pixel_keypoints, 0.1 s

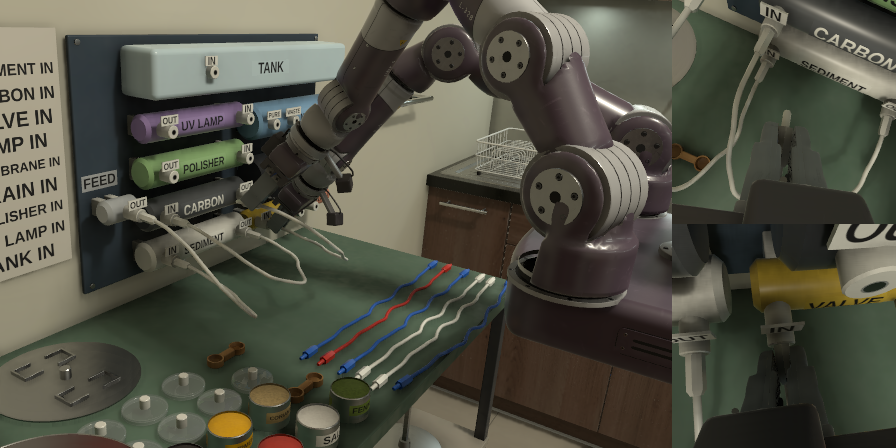R -118 -2 1323, -50 57 65, 51 -42 75, 11. L -136 -42 1076, -66 61 43, 31 -30 90, 11. Base. Camera 1398, 6 -95 -32

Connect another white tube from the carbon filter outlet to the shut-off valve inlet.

R468450504434499508440493502 L462389501419459497414464506 B500500500
